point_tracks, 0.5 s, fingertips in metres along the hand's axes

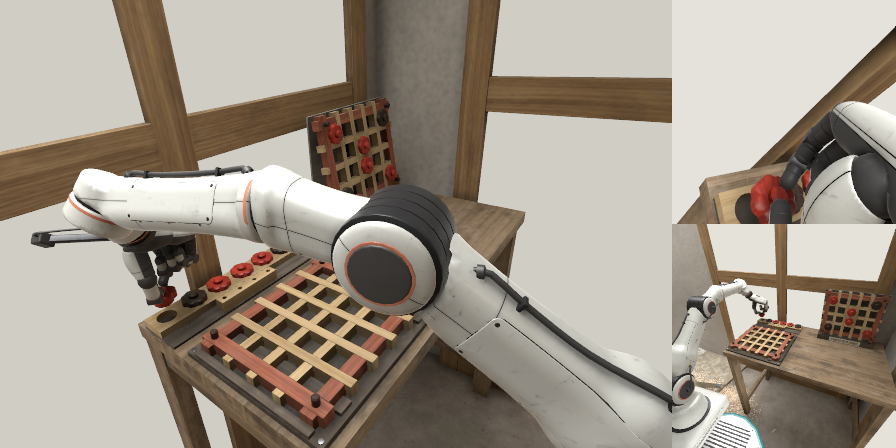R -343 135 771, 4 87 48, -12 -48 87, 4, tips 25 47 155, 25 83 157, 9 63 93, -14 59 83, -31 58 75. Base. Camera 524, -6 -90 -44
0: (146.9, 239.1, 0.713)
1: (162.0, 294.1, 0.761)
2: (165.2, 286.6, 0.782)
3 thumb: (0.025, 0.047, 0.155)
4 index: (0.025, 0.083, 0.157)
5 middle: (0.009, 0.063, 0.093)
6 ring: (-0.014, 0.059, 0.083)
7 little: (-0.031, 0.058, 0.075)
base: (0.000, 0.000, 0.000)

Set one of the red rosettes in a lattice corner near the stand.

0: (190.3, 243.7, 0.670)
1: (201.7, 301.2, 0.719)
2: (203.7, 294.4, 0.736)
3 thumb: (0.025, 0.051, 0.153)
4 index: (0.026, 0.078, 0.155)
6 ring: (-0.015, 0.060, 0.082)
7 little: (-0.030, 0.058, 0.076)
